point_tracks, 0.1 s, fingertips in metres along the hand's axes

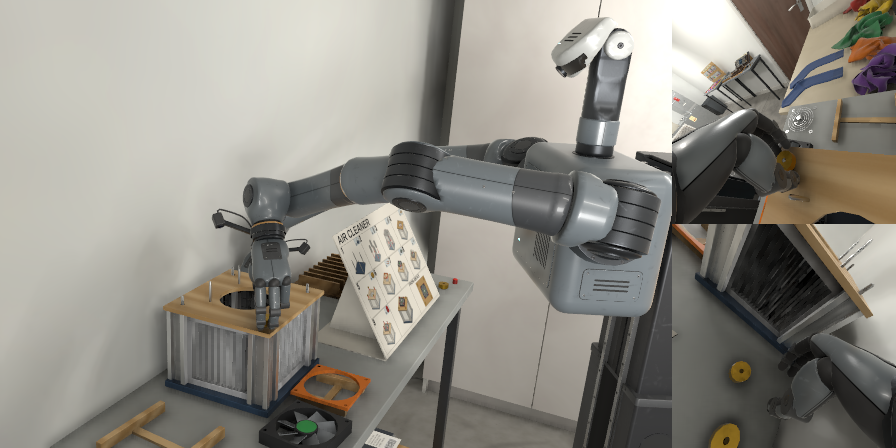R -203 206 1518, -14 91 40, -43 30 -85, 43, tips 17 17 124, 26 77 125, 6 77 124, -13 40 67. L -132 166 1154, -5 95 30, -27 -30 91, 34, tips 17 -21 124, 26 -72 124, 6 -72 125, -13 -40 66. Base. Camera 697, 6 -95 -29
0: (254.6, 265.1, 1.471)
1: (257.2, 304.0, 1.545)
2: (242.8, 315.1, 1.491)
3 thumb: (0.017, 0.017, 0.124)
4 index: (0.026, 0.077, 0.125)
5 middle: (0.006, 0.077, 0.124)
6 ring: (-0.013, 0.040, 0.067)
10: (263.8, 252.2, 1.119)
11: (259.9, 308.1, 1.179)
12: (265.0, 320.9, 1.130)
13 thumb: (0.017, -0.021, 0.124)
14 index: (0.026, -0.072, 0.124)
15 middle: (0.006, -0.072, 0.125)
16 ring: (-0.013, -0.040, 0.066)
base: (0.000, 0.000, 0.000)

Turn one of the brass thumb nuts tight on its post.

0: (254.7, 265.1, 1.471)
1: (257.3, 303.9, 1.545)
2: (242.8, 315.1, 1.491)
4 index: (0.027, 0.077, 0.125)
6 ring: (-0.013, 0.041, 0.067)
10: (263.9, 252.3, 1.119)
11: (260.2, 309.4, 1.174)
12: (264.2, 319.7, 1.135)
13 thumb: (0.017, -0.027, 0.124)
14 index: (0.026, -0.068, 0.125)
15 middle: (0.006, -0.066, 0.125)
